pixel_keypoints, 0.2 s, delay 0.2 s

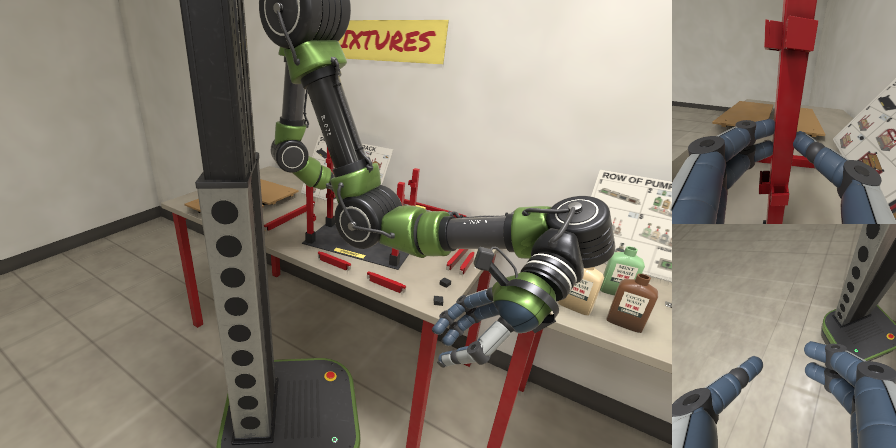R 157 167 551, -71 60 37, 21 -32 92, 40, tips 0 -30 146, 12 28 146, -12 28 147. L -15 -170 1557, -82 -21 53, 57 -37 74, 14, tips 0 16 145, 12 -15 145, -12 -15 145. Base. Camera 1477, 1 -90 -44

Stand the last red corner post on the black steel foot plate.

Rt500500500i500500500m500501500 L521447504497437500494440507t500475488i500520491m500520491 B500500500
